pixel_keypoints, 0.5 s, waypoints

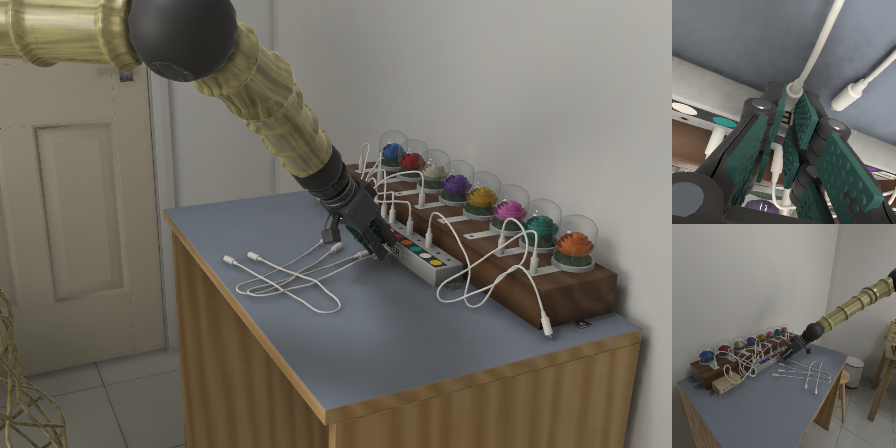R 81 34 1464, 50 57 66, -63 -29 72, 11. Base. Camera 591, 1 -94 -35

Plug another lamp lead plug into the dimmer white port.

R516403522546489497545483494 B500500500
